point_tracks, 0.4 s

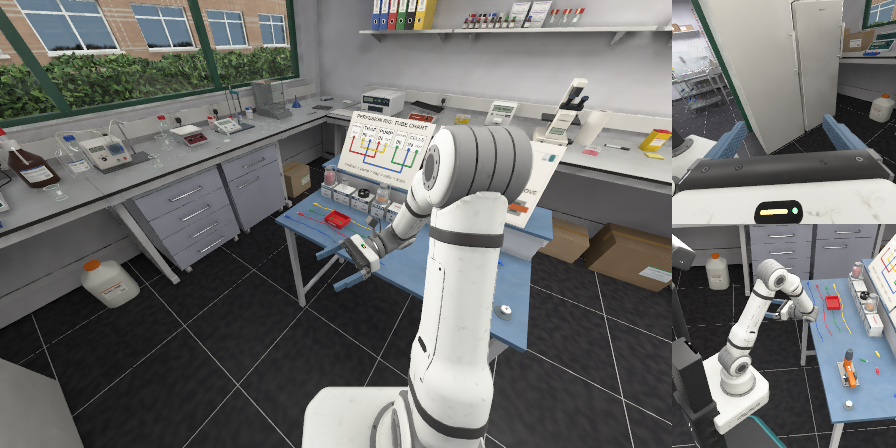R -18 120 585, -89 40 -22, -42 -51 75, 110. Base. Head 0 40. Camera 1547, 0 -77 -64
0: (367.6, 249.2, 0.612)
1: (338.9, 286.7, 0.536)
2: (319.1, 253.5, 0.634)
base: (0.000, 0.000, 0.000)
head: (0.001, 0.697)

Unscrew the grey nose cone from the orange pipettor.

0: (367.1, 249.3, 0.612)
1: (338.4, 286.9, 0.536)
2: (318.7, 253.6, 0.634)
base: (-0.004, 0.010, -0.216)
